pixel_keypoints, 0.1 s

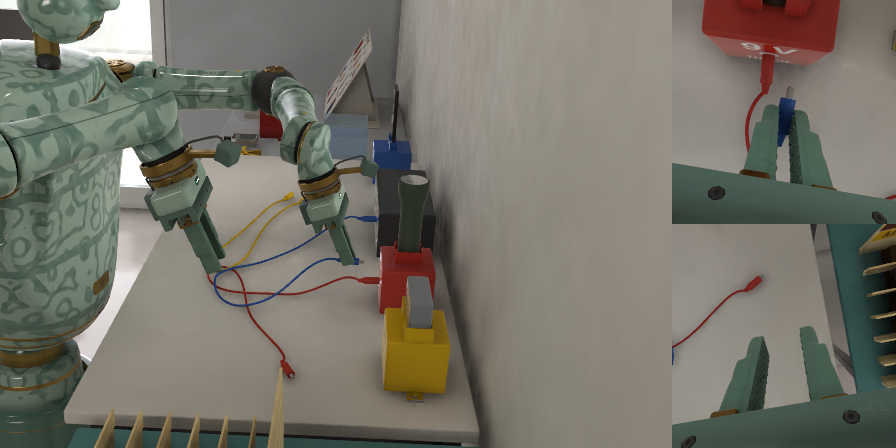R -163 44 1044, 34 86 37, -1 40 -92, 27. L 19 53 1339, 33 88 33, -12 39 -91, 11. Base. Camera 683, 4 -91 -40

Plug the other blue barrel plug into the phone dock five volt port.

R340429500380537500374560500 L490431546510525550512518542 B500500500
